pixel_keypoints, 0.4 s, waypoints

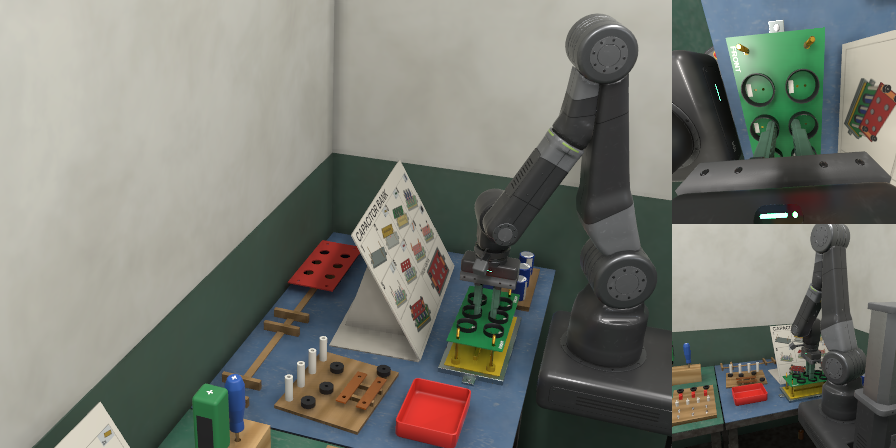R 307 178 1724, -2 90 43, -94 -16 29, 22. Base. Camera 1766, 2 -90 -43

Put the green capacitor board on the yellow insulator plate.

R652566506651644508641641504 B500500500
